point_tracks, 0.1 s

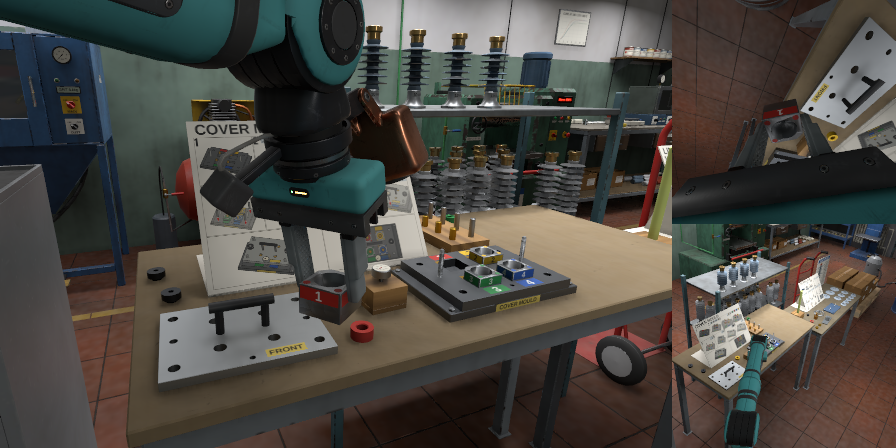R -6 54 405, 11 86 50, -88 -15 46, 46. Base. Camera 315, 1 -95 -30
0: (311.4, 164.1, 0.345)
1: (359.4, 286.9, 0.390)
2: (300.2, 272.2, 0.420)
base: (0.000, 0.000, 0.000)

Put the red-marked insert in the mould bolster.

0: (312.1, 163.1, 0.344)
1: (355.3, 284.9, 0.392)
2: (305.0, 272.4, 0.417)
base: (0.012, -0.062, 0.077)
